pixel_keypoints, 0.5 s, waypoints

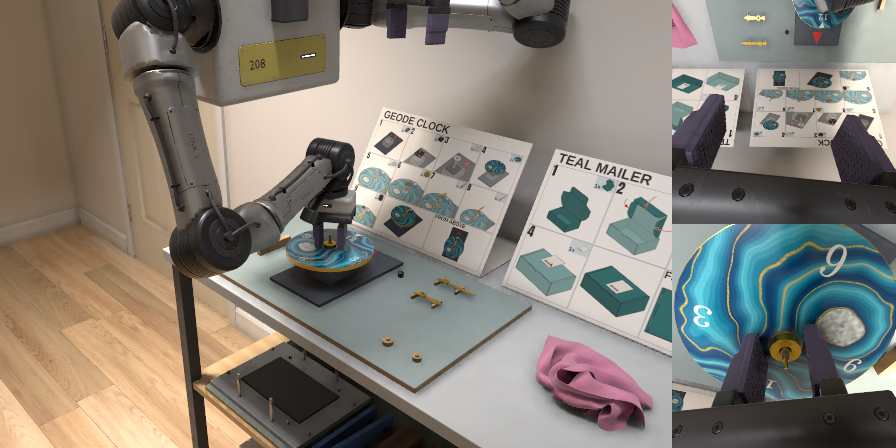R -11 32 1296, 0 91 42, -98 -9 19, 35. L 140 -336 1133, -3 93 37, -56 -33 76, 94. Base. Camera 670, 1 -91 -42

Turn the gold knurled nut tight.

R493440500505523501481520499 L583123500 B500500500
